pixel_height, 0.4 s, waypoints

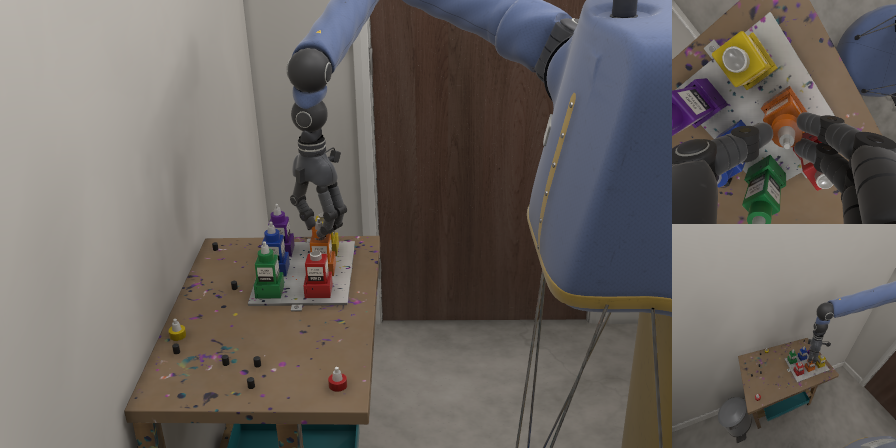R -91 819 1577, 0 100 0, 73 0 -68, 23, tips 0 -23 175, 15 23 177, -15 22 177. Base. Camera 946, -3 46 89, 100 6 0

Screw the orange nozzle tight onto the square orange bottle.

R318226121500591500485t500514495i500489497m500488496 B500500500
